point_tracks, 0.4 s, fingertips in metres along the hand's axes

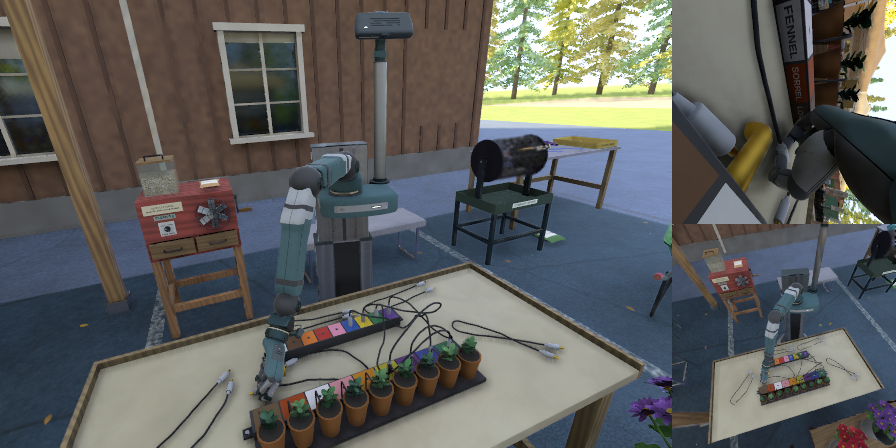R -205 441 850, -56 82 9, 34 33 -88, 3, tips 18 34 106, 19 59 108, 6 44 65. Base. Camera 712, -5 -93 -37
0: (281.4, 356.5, 0.839)
1: (255.5, 389.4, 0.860)
2: (256.6, 396.2, 0.840)
3 thumb: (0.018, 0.034, 0.106)
4 index: (0.019, 0.059, 0.108)
5 middle: (0.006, 0.044, 0.065)
base: (0.000, 0.000, 0.000)

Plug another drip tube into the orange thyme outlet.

0: (281.6, 354.7, 0.837)
1: (255.7, 388.0, 0.857)
2: (256.6, 394.0, 0.839)
3 thumb: (0.021, 0.055, 0.093)
4 index: (0.023, 0.039, 0.094)
5 middle: (0.006, 0.045, 0.064)
